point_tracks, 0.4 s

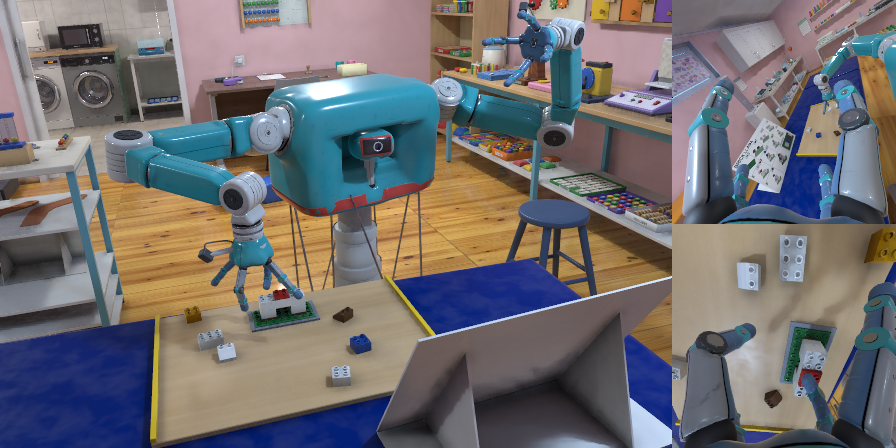R -159 139 1161, 7 92 38, 37 -37 85, 73, tips 0 -47 123, 96 0 108, 0 39 123, -94 0 111. L 386 -375 1252, -74 35 -57, -67 -43 61, 126, tips 0 73 123, 73 0 123, 0 -73 123, -73 0 123. Base. Camera 658, -6 -93 -37
0: (248.4, 237.9, 1.116)
1: (244.0, 304.1, 1.122)
2: (266.6, 281.9, 1.201)
3: (0.000, -0.047, 0.123)
4: (0.096, 0.000, 0.108)
5: (0.000, 0.039, 0.123)
6: (-0.094, 0.000, 0.111)
10: (543.3, 39.7, 1.321)
11: (485.6, 41.2, 1.296)
12: (543.8, 57.7, 1.207)
13: (0.000, 0.073, 0.123)
14: (0.073, 0.000, 0.123)
15: (0.000, -0.073, 0.123)
16: (-0.073, 0.000, 0.123)
base: (0.000, 0.000, 0.000)

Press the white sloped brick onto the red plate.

0: (235.2, 252.9, 1.090)
1: (228.1, 315.4, 1.114)
2: (257.3, 301.3, 1.158)
3: (0.000, -0.031, 0.123)
4: (0.097, 0.000, 0.108)
5: (0.000, 0.031, 0.124)
6: (-0.097, 0.000, 0.108)
10: (543.3, 39.7, 1.320)
11: (485.6, 41.2, 1.296)
12: (543.8, 57.8, 1.207)
